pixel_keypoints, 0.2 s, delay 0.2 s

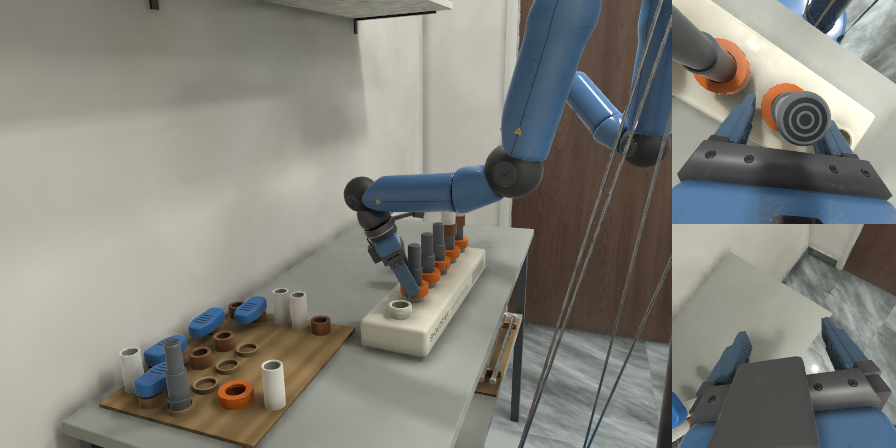R 542 -281 1577, -20 51 83, 94 -13 30, 94. L 163 128 1165, 49 85 20, -7 27 -96, 70. Base. Camera 542, -5 -96 -27

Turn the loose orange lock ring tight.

R703313500 L559527456593595507558581483 B500500500
